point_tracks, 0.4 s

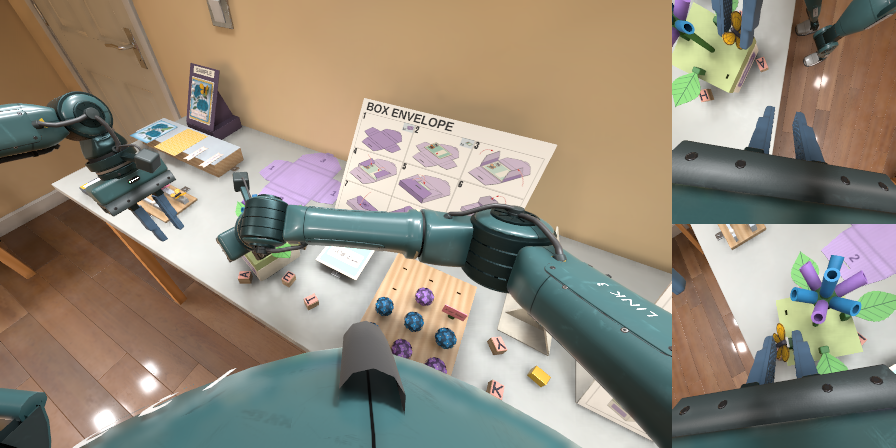R -181 32 573, -41 16 90, 76 -48 44, 21. L -310 9 527, 28 78 57, -56 61 -56, 24. Base. Head 5 48. Camera 571, 0 -68 -74
0: (254.8, 230.5, 0.466)
1: (235.9, 244.0, 0.564)
2: (254.1, 233.8, 0.582)
10: (122.0, 170.5, 0.459)
11: (156.5, 235.2, 0.514)
12: (177.8, 220.4, 0.539)
base: (0.000, 0.000, 0.000)
head: (0.087, 0.830)

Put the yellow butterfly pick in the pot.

0: (255.3, 232.2, 0.471)
1: (237.7, 245.4, 0.570)
2: (254.8, 235.8, 0.587)
10: (122.1, 170.5, 0.459)
11: (156.5, 235.2, 0.514)
12: (177.9, 220.5, 0.539)
